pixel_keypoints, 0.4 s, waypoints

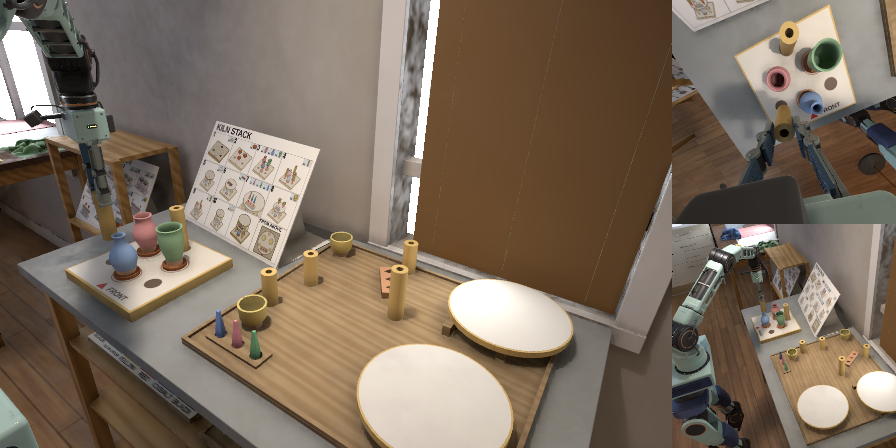R -504 -64 905, -2 91 42, 70 32 -64, 31. Base. Camera 539, 2 -90 -44

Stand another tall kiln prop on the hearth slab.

R255402524264477519271485527 B500500500
